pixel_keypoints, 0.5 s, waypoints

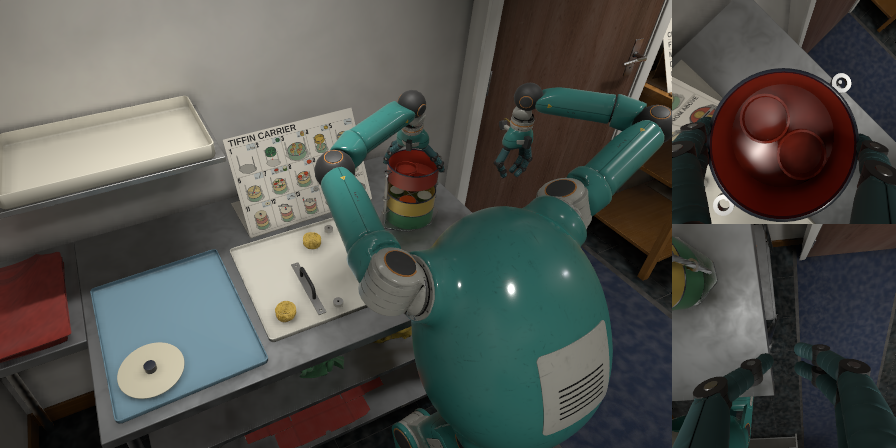R 505 -153 1504, 0 77 64, 91 -26 31, 22, tips 0 -20 145, 12 19 147, -12 19 147. L 226 -177 1509, 14 54 83, 92 23 -31, 126, tips 0 82 141, 12 -80 143, -12 -81 142. Base. Camera 1844, -1 -76 -65

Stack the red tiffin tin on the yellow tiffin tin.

R680366500666422501676419499t500500500i500500500m500501501 L575370504t500473509i500517507m500525509
